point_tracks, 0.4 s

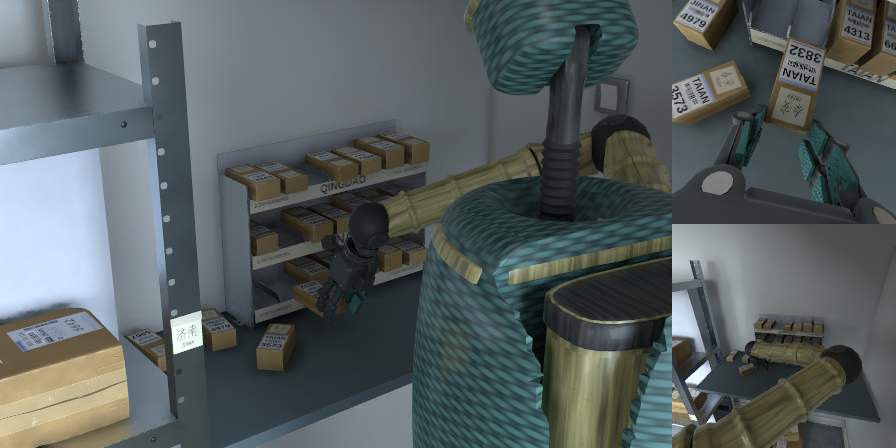R 5 164 1875, -26 70 66, 81 -22 55, 53. Base. Camera 910, -1 -94 -35
0: (353.9, 264.0, 1.796)
1: (323.1, 308.3, 1.855)
2: (351.9, 298.9, 1.895)
base: (0.000, 0.000, 0.000)

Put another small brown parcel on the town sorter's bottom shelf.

0: (344.5, 261.6, 1.822)
1: (316.3, 304.6, 1.884)
2: (341.1, 296.6, 1.919)
